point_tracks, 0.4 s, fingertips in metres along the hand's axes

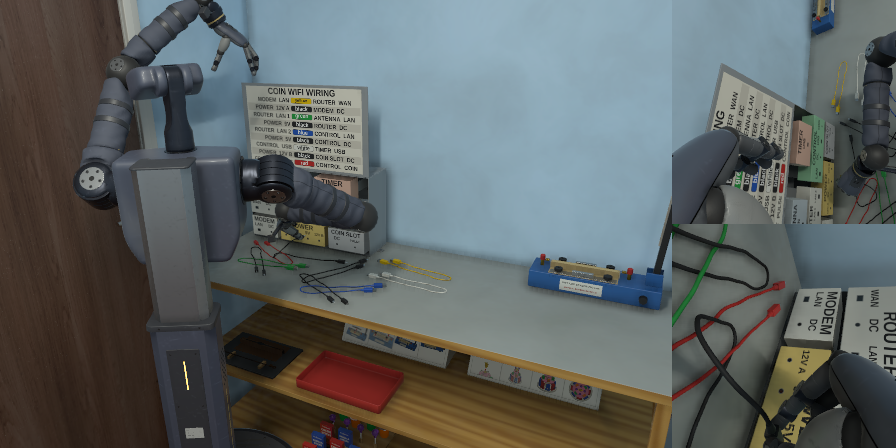R -140 44 2070, 54 50 68, -69 -20 70, 0, tips 15 35 124, 17 55 126, 6 45 63, -10 43 56, -22 42 51. L -307 -467 1712, -13 87 48, -98 -5 -18, 96, tips 15 12 123, 21 -106 124, 4 -106 125, -13 -107 122, -28 -104 102. Base. Camera 1599, -3 -94 -35
0: (276.7, 218.4, 1.989)
1: (298.4, 235.8, 2.063)
2: (294.9, 234.6, 2.077)
3 thumb: (0.015, 0.035, 0.124)
4 index: (0.017, 0.055, 0.126)
5 middle: (0.006, 0.045, 0.063)
6 ring: (-0.010, 0.043, 0.056)
7 little: (-0.022, 0.042, 0.051)
10: (235.3, 27.5, 1.654)
11: (213.7, 66.5, 1.702)
12: (252.7, 70.5, 1.722)
13 thumb: (0.015, 0.012, 0.123)
14 index: (0.021, -0.106, 0.124)
15 middle: (0.004, -0.106, 0.125)
16 ring: (-0.013, -0.107, 0.122)
17 little: (-0.028, -0.104, 0.102)
base: (0.000, 0.000, 0.000)

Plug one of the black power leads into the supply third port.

0: (284.5, 225.0, 2.015)
1: (301.7, 239.7, 2.106)
2: (297.2, 238.8, 2.117)
3 thumb: (0.019, 0.061, 0.113)
4 index: (0.021, 0.028, 0.113)
6 ring: (-0.010, 0.042, 0.056)
7 little: (-0.021, 0.041, 0.051)
10: (235.3, 27.5, 1.654)
11: (213.7, 66.5, 1.702)
12: (252.6, 70.5, 1.723)
base: (0.000, 0.000, -0.001)
